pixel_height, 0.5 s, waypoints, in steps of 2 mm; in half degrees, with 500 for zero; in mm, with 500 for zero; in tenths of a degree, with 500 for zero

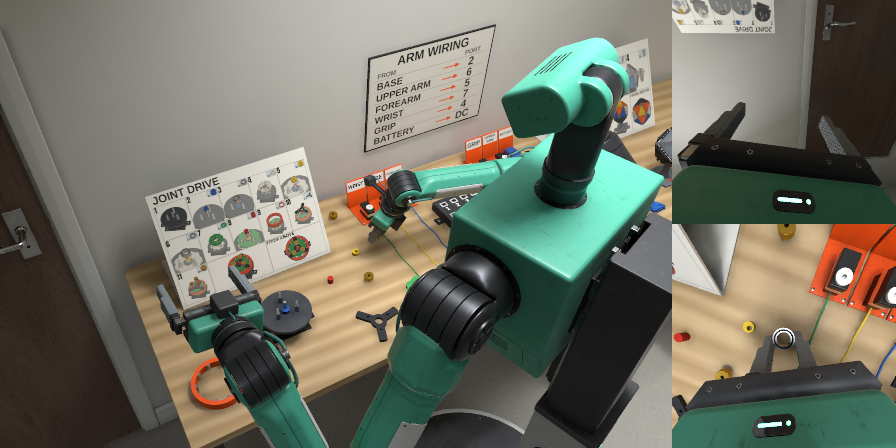R 116 1153 1173, -28 94 17, 54 0 84, 31. L -216 732 629, -54 7 84, -84 -19 -52, 110. Base. Camera 1996, 0 69 72, 100 -1 0

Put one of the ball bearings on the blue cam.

R348244449500480500490 L198283632 B500499499
